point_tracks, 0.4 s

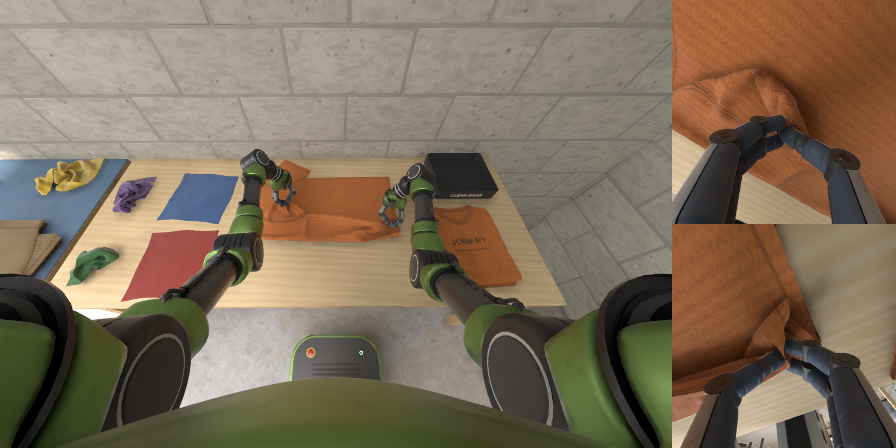R 226 -4 932, 0 78 63, 93 23 -29, 0, tips 0 -7 142, 12 8 144, -12 8 145. L -215 -95 963, 0 63 77, 84 -41 34, 0, tips 0 4 141, 12 -7 144, -12 -7 144. Base. Head 0 58. Camera 832, 0 -53 -85
0: (394.0, 197.6, 0.857)
1: (387.0, 221.6, 0.935)
2: (391.8, 222.7, 0.929)
3: (0.000, -0.007, 0.142)
4: (0.012, 0.008, 0.144)
5: (-0.012, 0.008, 0.145)
10: (279.5, 178.9, 0.870)
11: (287.0, 199.9, 0.966)
12: (282.7, 201.7, 0.959)
13: (0.000, 0.004, 0.141)
14: (0.012, -0.007, 0.144)
15: (-0.012, -0.007, 0.144)
base: (0.000, 0.000, 0.000)
head: (0.000, 1.011)

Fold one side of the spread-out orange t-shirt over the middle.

0: (393.1, 198.1, 0.872)
1: (386.4, 222.5, 0.946)
2: (391.2, 223.5, 0.940)
3: (0.000, 0.009, 0.133)
4: (0.012, -0.005, 0.138)
5: (-0.012, -0.006, 0.138)
10: (281.2, 182.9, 0.897)
11: (288.3, 203.1, 0.993)
12: (284.2, 204.9, 0.986)
13: (0.000, -0.011, 0.133)
14: (0.012, 0.006, 0.138)
15: (-0.012, 0.007, 0.138)
